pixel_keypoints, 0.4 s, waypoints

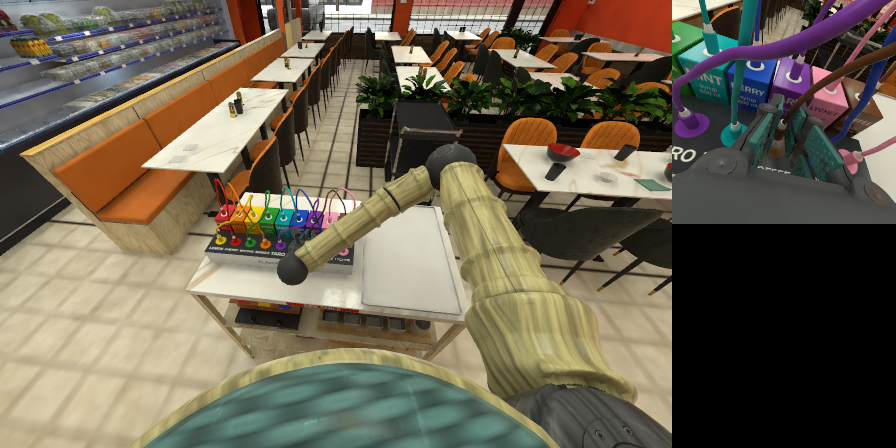R -96 51 866, 10 -32 94, 99 8 -7, 14. Base. Head -11 46. Camera 1688, 0 -70 -72

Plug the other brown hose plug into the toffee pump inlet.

R467542502471521501477522502 B500500500
